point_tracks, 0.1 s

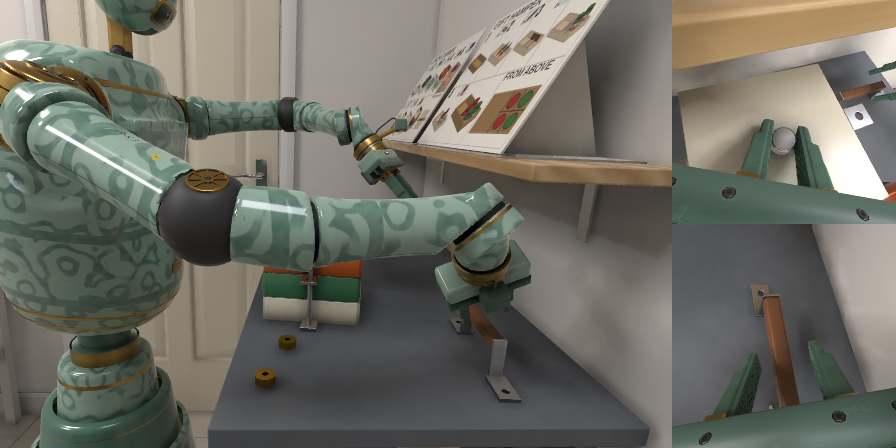R 221 127 614, 29 62 73, 93 -36 -7, 50. L 155 -51 858, 60 78 -18, -48 18 -86, 23. Base. Camera 335, 4 -97 -22
0: (480.3, 264.9, 0.527)
1: (460.9, 316.7, 0.617)
2: (505.6, 300.3, 0.612)
10: (373.7, 155.3, 0.880)
11: (405.9, 199.8, 0.840)
12: (412.7, 197.2, 0.876)
base: (0.000, 0.000, 0.000)

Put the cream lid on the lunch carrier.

0: (480.3, 264.9, 0.527)
1: (461.0, 316.7, 0.617)
2: (505.6, 300.3, 0.612)
10: (355.7, 151.3, 0.860)
11: (389.3, 196.0, 0.828)
12: (393.2, 194.9, 0.845)
